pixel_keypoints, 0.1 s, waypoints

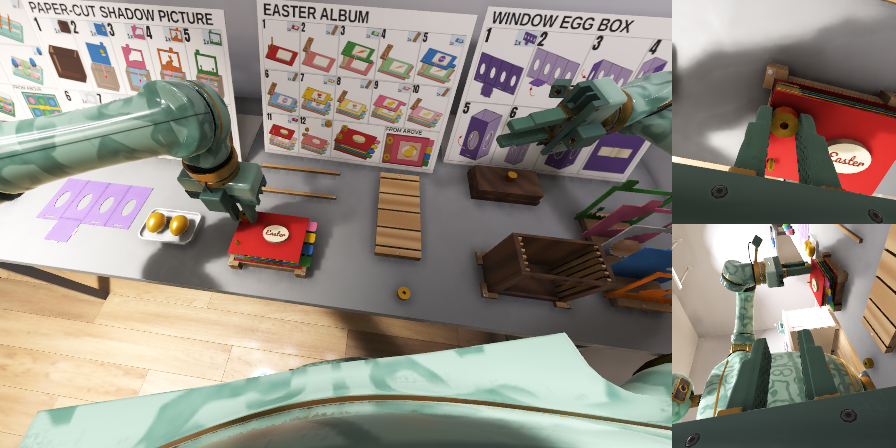R 279 -144 404, -98 21 2, 10 36 93, 24. L -171 -18 473, 0 49 87, 99 11 -6, 21. Base. Head -7 60. Camera 478, 0 -50 -87

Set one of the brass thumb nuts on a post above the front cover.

R749339501681348501666377501 L382420504413487502404481505 B500500499 E497495
